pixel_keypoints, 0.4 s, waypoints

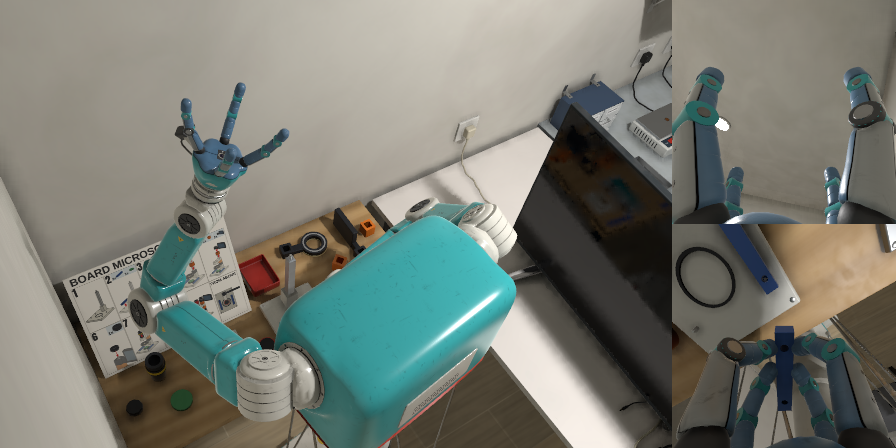R 3 286 1759, -4 62 78, 70 58 -43, 21, tips 0 -17 122, 18 0 122, 0 18 123, -16 0 123. L -147 -150 976, 38 -61 -69, -92 -25 -29, 126, tips 0 73 123, 73 0 123, 0 -73 123, -73 0 123. Base. Camera 2414, 8 -61 -79

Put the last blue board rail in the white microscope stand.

R457616512452650508461655515t500509495i485500492m500484492r516500492 L379426500 B500500500
